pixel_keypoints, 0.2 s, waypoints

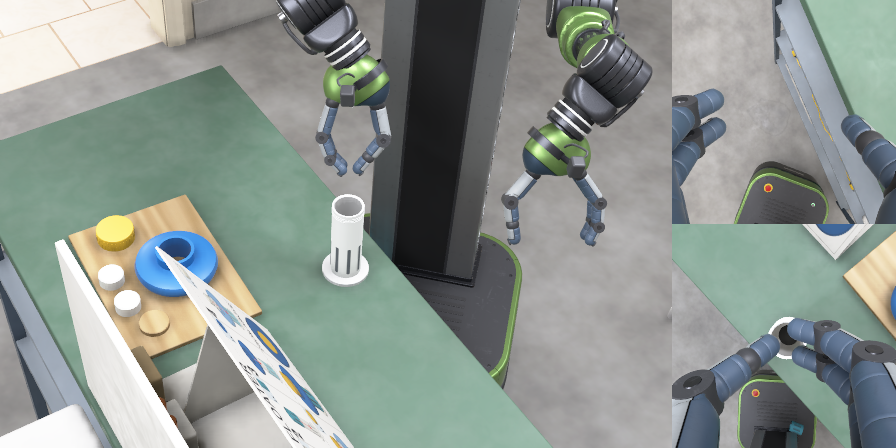R 21 -85 1514, -6 93 35, -99 -9 6, 7, tips 0 -12 145, 12 11 147, -12 13 147. L 298 12 1498, 0 95 31, -100 2 -6, 86, tips 0 52 145, 12 -51 147, -12 -51 147. Base. Camera 2145, 3 -70 -72

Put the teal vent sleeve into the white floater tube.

R520282500521409500506407500t500505500i500495500m500495500 L718386500677513500749511500t500500500i500500500m500500500 B500500500
